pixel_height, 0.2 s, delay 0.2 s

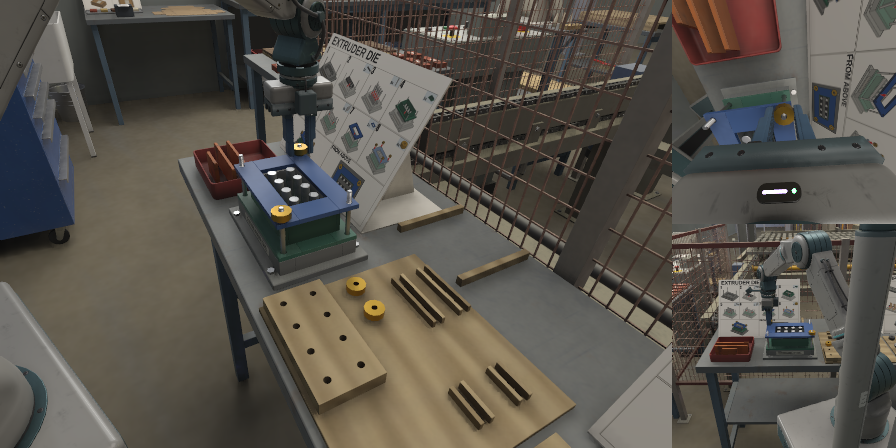R -58 312 694, 0 100 1, 91 0 42, 27. Base. Camera 427, 2 57 82, 100 -3 0

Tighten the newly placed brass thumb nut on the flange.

R299146115499540501491 B500500500
